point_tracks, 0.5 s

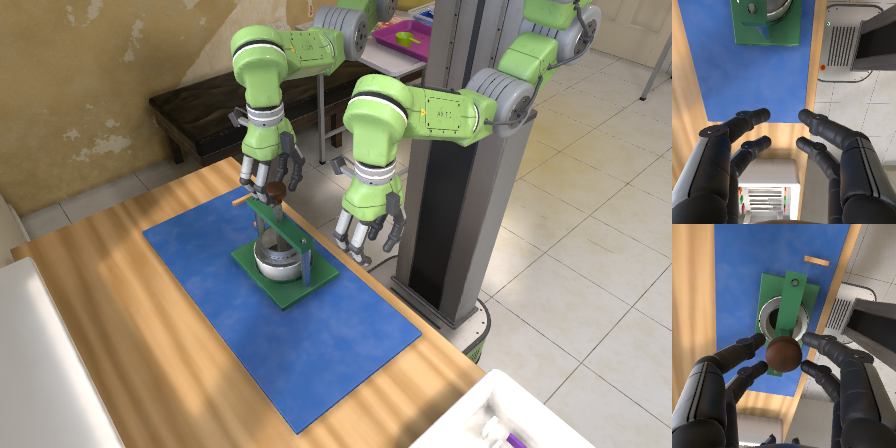R -114 -66 877, 1 73 68, 60 -54 58, 39, tips 19 -28 147, 18 28 147, -18 27 146, -18 -28 146. L 56 37 780, 0 73 68, 77 -44 47, 30, tips 19 23 147, 18 -23 147, -18 -23 147, -18 23 146. Base. Camera 770, 0 -74 -68
0: (267.4, 132.6, 0.795)
1: (263.1, 196.1, 0.860)
2: (284.6, 180.2, 0.894)
3: (0.019, -0.028, 0.147)
4: (0.018, 0.028, 0.147)
5: (-0.018, 0.027, 0.146)
6: (-0.018, -0.028, 0.146)
10: (372.5, 188.7, 0.699)
11: (379.7, 238.3, 0.792)
12: (357.6, 252.0, 0.769)
13: (0.019, 0.023, 0.147)
14: (0.018, -0.023, 0.147)
15: (-0.018, -0.023, 0.147)
16: (-0.018, 0.023, 0.146)
base: (0.000, 0.000, 0.000)

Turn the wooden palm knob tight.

0: (267.4, 132.7, 0.796)
1: (281.2, 196.5, 0.859)
2: (267.2, 180.2, 0.895)
3: (0.019, -0.026, 0.147)
4: (0.018, 0.026, 0.147)
6: (-0.018, -0.027, 0.147)
10: (372.4, 188.7, 0.699)
11: (379.6, 238.3, 0.792)
12: (357.5, 252.0, 0.769)
13: (0.019, 0.023, 0.146)
